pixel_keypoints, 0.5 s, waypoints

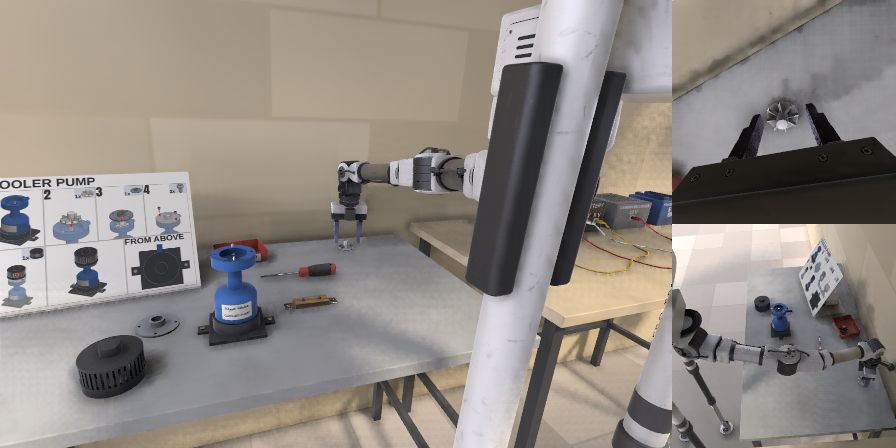R 37 49 1202, -4 95 31, 100 1 10, 60. Base. Camera 441, 4 -95 -31

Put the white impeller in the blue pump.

R511470493502523495515523492 B500500500
